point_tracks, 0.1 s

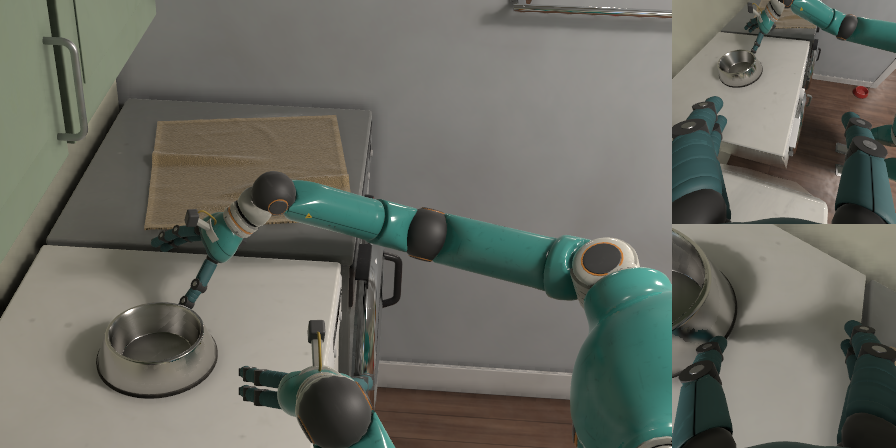R -277 86 1778, -75 58 31, -30 -73 62, 126, tips 0 -74 145, 12 74 147, -12 74 147. L -35 191 1276, -15 2 99, 99 0 15, 126, tips 0 75 145, 12 -74 147, -12 -74 147. Camera 1933, 1 -84 -54
0: (222.1, 232.9, 1.740)
1: (180.2, 307.4, 1.733)
2: (162.3, 242.0, 1.823)
3: (0.000, -0.074, 0.145)
4: (0.012, 0.074, 0.147)
5: (-0.012, 0.074, 0.147)
10: (319.0, 394.9, 1.157)
11: (365.4, 379.5, 1.286)
12: (245.8, 381.5, 1.265)
13: (0.000, 0.075, 0.145)
14: (0.012, -0.074, 0.147)
15: (-0.012, -0.074, 0.147)

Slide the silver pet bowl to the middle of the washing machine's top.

0: (220.0, 234.6, 1.735)
1: (178.5, 309.6, 1.727)
2: (159.6, 244.1, 1.816)
3: (0.000, -0.077, 0.144)
10: (318.8, 395.1, 1.157)
11: (365.3, 379.7, 1.286)
12: (245.6, 381.7, 1.265)
